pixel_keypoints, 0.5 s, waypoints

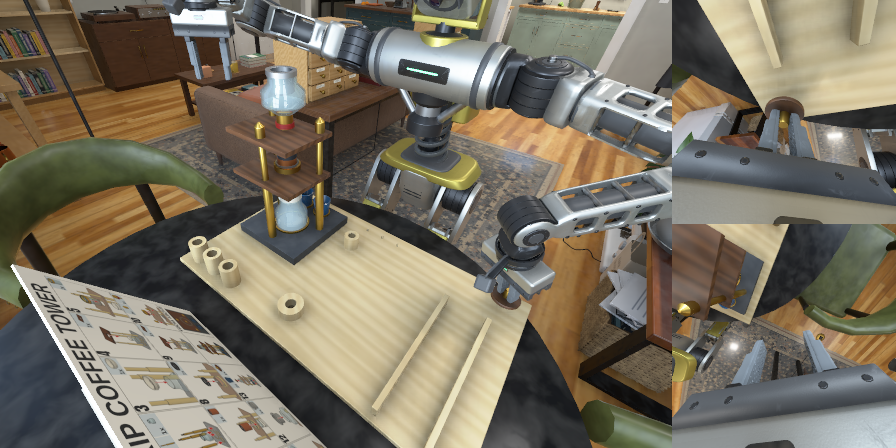R -273 -338 691, -4 76 65, -100 -1 -4, 52. L 337 132 605, 27 65 71, -38 -60 70, 15. Base. Camera 1296, 4 -77 -64

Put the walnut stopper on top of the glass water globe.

R365177501 L629406378613474407628485420 B500500500
